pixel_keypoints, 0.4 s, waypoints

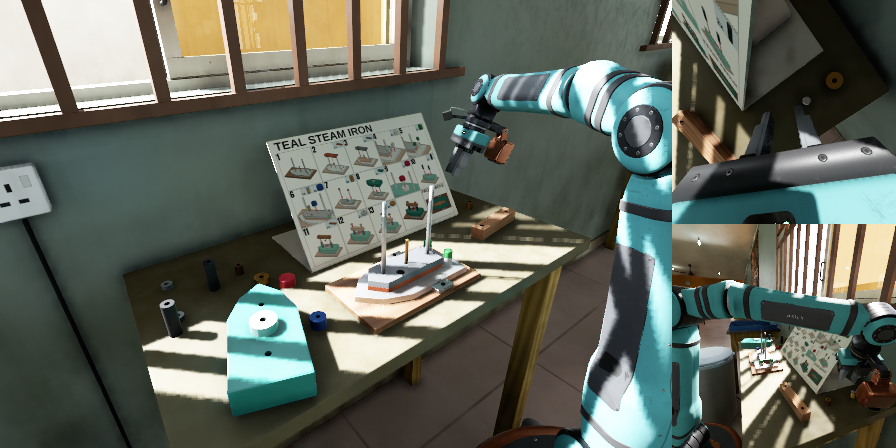R 338 -154 1068, -34 87 35, -18 -43 89, 31. Camera 448, -5 -89 -44

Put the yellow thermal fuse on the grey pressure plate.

R625364535609425535602417534
